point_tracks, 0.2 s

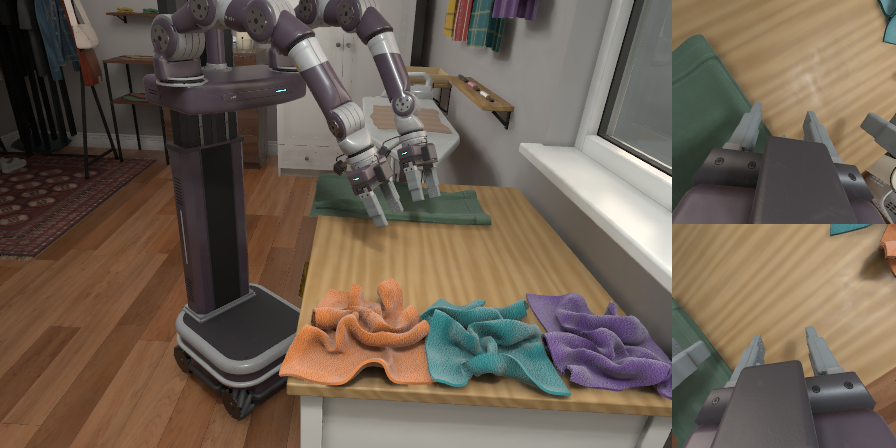R 116 -21 1032, 42 88 22, -57 45 -69, 60. L 223 -73 1154, 22 97 1, -70 17 -69, 61. Base. Camera 680, 3 -90 -43
0: (365.1, 164.3, 1.005)
1: (396.0, 205.8, 1.060)
2: (378.3, 221.6, 1.004)
10: (414.3, 146.0, 1.153)
11: (415.5, 195.5, 1.127)
12: (434.2, 191.4, 1.182)
base: (0.000, 0.000, 0.000)

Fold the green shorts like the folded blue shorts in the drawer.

0: (365.2, 164.8, 1.005)
1: (396.1, 206.3, 1.059)
2: (378.3, 222.1, 1.004)
10: (414.5, 146.4, 1.152)
11: (415.7, 196.0, 1.126)
12: (434.3, 191.7, 1.181)
base: (0.017, -0.022, 0.087)
